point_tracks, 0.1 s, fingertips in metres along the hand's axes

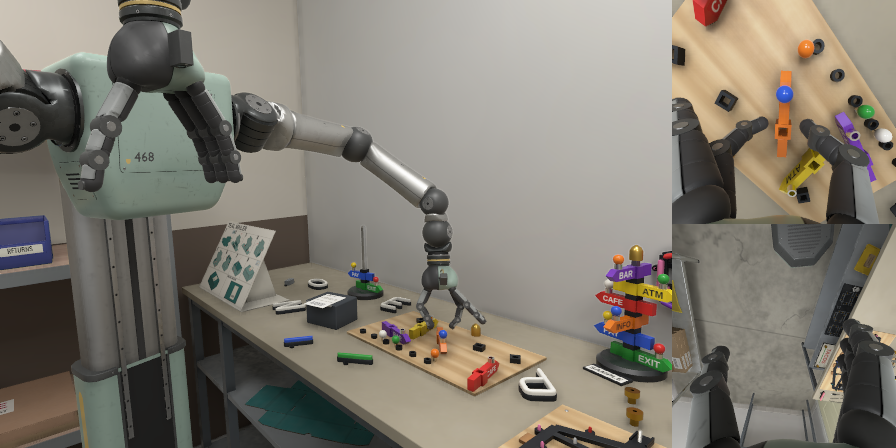R -182 -56 468, 4 99 13, 63 -13 77, 126, tips 0 -75 145, 23 74 147, 0 74 147, -23 74 147. L 273 255 1137, 3 100 -8, -98 4 19, 36, tips 0 28 145, 23 -99 132, 0 -26 147, -23 -101 130. Base. Camera 485, -4 -99 -13
0: (153.8, 53.1, 0.452)
1: (92.1, 173.3, 0.411)
2: (221.0, 168.4, 0.524)
3 thumb: (0.000, -0.075, 0.145)
4 index: (0.023, 0.074, 0.147)
5 middle: (0.000, 0.074, 0.147)
6 ring: (-0.023, 0.074, 0.147)
10: (438.2, 274.8, 1.146)
11: (429.3, 321.4, 1.142)
12: (451.6, 321.4, 1.131)
13 thumb: (0.000, 0.028, 0.145)
14 index: (0.023, -0.099, 0.132)
15 middle: (0.000, -0.026, 0.147)
16 ring: (-0.023, -0.101, 0.130)
base: (0.000, 0.000, 0.000)

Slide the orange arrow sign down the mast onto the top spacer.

0: (154.2, 53.4, 0.452)
1: (92.8, 173.7, 0.411)
2: (221.5, 168.5, 0.524)
10: (438.4, 276.3, 1.143)
11: (428.9, 321.5, 1.156)
12: (450.8, 321.4, 1.148)
14 index: (0.023, -0.103, 0.129)
16 ring: (-0.023, -0.103, 0.129)
